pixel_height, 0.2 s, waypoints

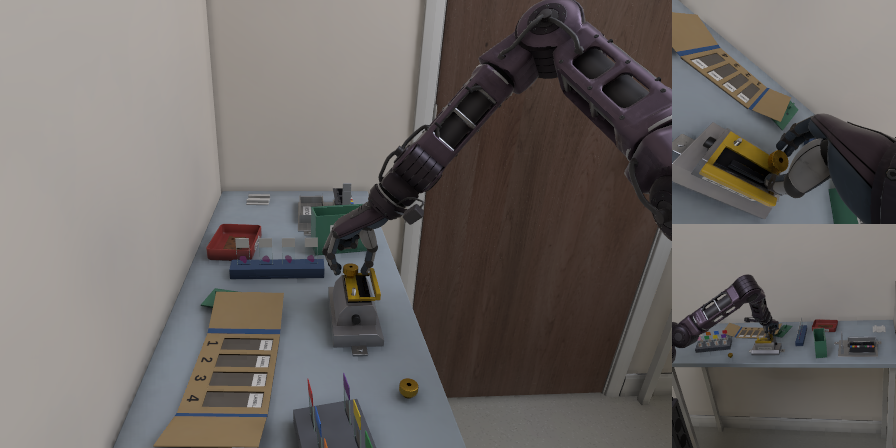R 35 389 689, 0 100 0, -100 0 9, 32, tips 13 17 104, 20 61 105, 5 61 105, -9 34 52, -18 33 47. Base. Camera 476, 1 41 91, 100 -3 0

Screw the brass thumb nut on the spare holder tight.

R349266089500437500499t500500500i500500500m500500500r500500502l501500501 B500500500
